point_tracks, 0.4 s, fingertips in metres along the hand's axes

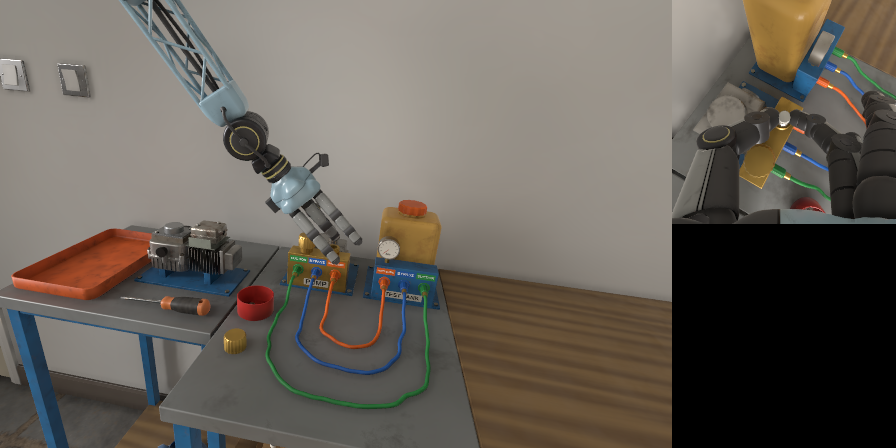R -13 16 816, 58 68 44, 29 33 -90, 8, tips 0 -17 175, 30 99 175, 0 15 177, -30 95 176. Camera 457, 8 -93 -35
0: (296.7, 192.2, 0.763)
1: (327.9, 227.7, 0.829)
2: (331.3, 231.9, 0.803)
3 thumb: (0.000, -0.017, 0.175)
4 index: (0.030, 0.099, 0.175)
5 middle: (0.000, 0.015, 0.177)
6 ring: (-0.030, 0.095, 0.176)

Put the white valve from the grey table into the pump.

0: (298.1, 196.4, 0.768)
1: (329.6, 231.9, 0.829)
2: (332.0, 235.0, 0.811)
3 thumb: (0.000, 0.002, 0.166)
5 middle: (0.000, -0.014, 0.163)
6 ring: (-0.030, 0.095, 0.177)
